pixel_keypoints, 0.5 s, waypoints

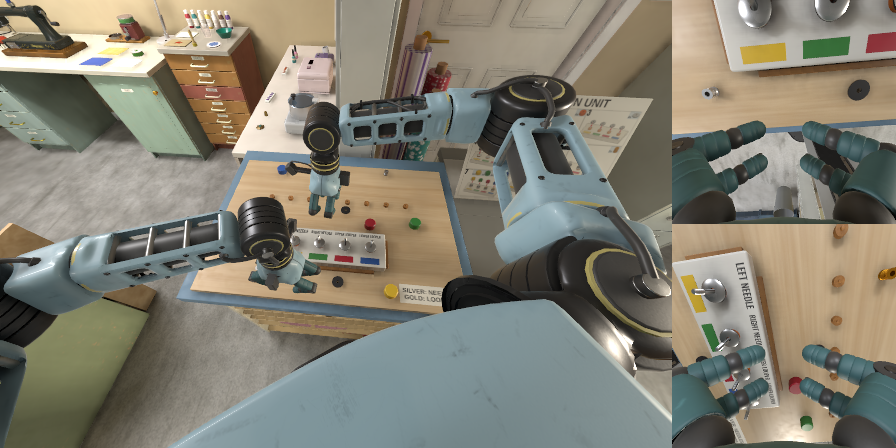R -22 -46 583, 0 57 82, 21 -80 55, 31, tips 19 -24 109, 19 24 110, -19 23 109, -19 -23 109. L -104 129 501, -1 56 83, 98 16 -10, 31, tips 19 23 109, 19 -24 109, -19 -24 109, -19 24 109. Base. Head -27 56. Camera 563, 0 -56 -83

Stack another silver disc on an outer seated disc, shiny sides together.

R494385689492441669497426653t500500500i500500500m500501500r500500500 L496560571508595556485585561t500499500i500500500m500500500r500500500 B500500500
